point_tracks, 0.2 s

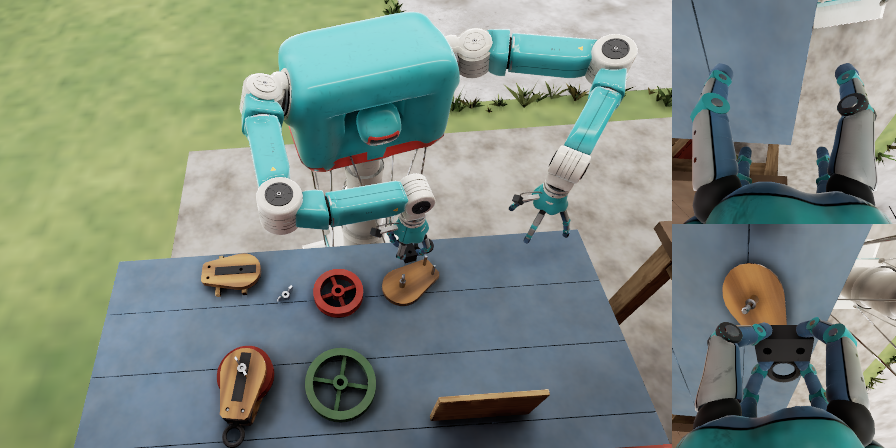R 180 59 1188, 4 57 82, 49 -73 48, 39, tips 0 -27 122, 27 0 122, 0 25 123, -25 0 122. L 527 -10 1228, 4 58 82, -81 -47 36, 126, tips 0 72 123, 72 0 123, 0 -72 123, -72 0 123. Base. Camera 1944, -4 -58 -81
0: (410.8, 219.0, 1.090)
1: (401.6, 255.5, 1.174)
2: (411.3, 237.9, 1.202)
3: (0.000, -0.027, 0.122)
4: (0.027, 0.000, 0.122)
5: (0.000, 0.025, 0.123)
6: (-0.025, 0.000, 0.122)
10: (553.6, 190.1, 1.130)
11: (511.3, 206.5, 1.255)
12: (565.4, 232.6, 1.202)
13: (0.000, 0.072, 0.123)
14: (0.072, 0.000, 0.123)
15: (0.000, -0.072, 0.123)
16: (-0.072, 0.000, 0.123)
base: (0.000, 0.000, 0.000)

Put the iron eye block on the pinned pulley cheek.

0: (432.7, 221.6, 1.090)
1: (425.3, 256.1, 1.176)
2: (428.2, 241.7, 1.200)
3: (0.000, 0.000, 0.107)
4: (-0.012, 0.002, 0.096)
5: (-0.001, -0.014, 0.095)
6: (0.013, 0.002, 0.095)
10: (553.5, 189.9, 1.130)
11: (511.2, 206.3, 1.255)
12: (565.3, 232.5, 1.202)
